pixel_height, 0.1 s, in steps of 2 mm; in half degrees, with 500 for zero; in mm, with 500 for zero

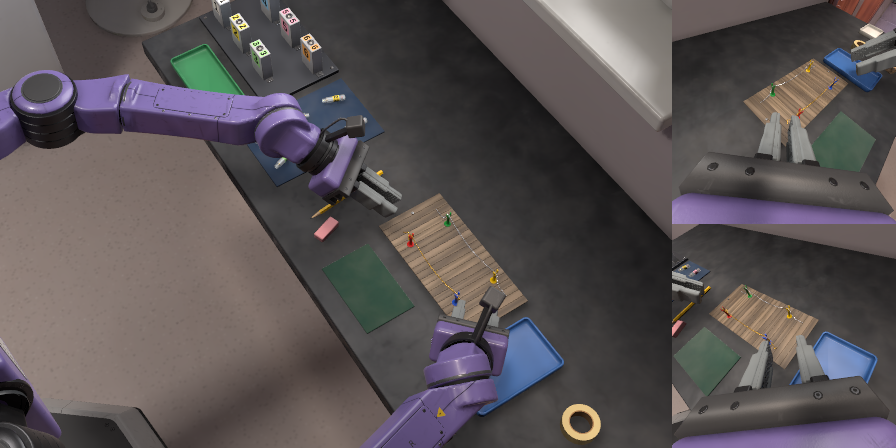R 166 1185 587, 21 63 75, 96 0 -27, 35. L 48 1188 782, 76 59 -27, -33 0 -94, 14. Camera 2010, -2 85 53, 100 3 0

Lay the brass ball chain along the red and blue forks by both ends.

R482317436500500500525 L373175435500500500540
